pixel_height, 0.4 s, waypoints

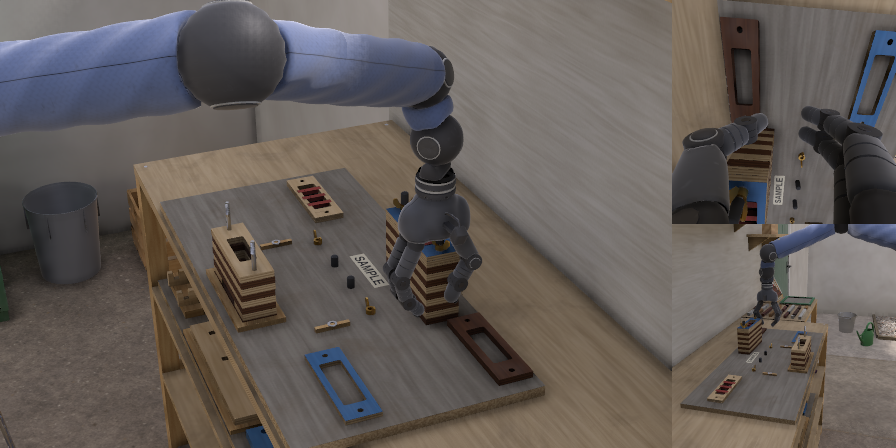R 124 912 1478, -1 100 0, -94 -1 -35, 42, tips 0 -33 176, 15 32 178, -15 32 178. Base. Camera 1025, -1 47 88, 100 3 0

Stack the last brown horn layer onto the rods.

R487315083500500498499t500500500i500500500m500500500
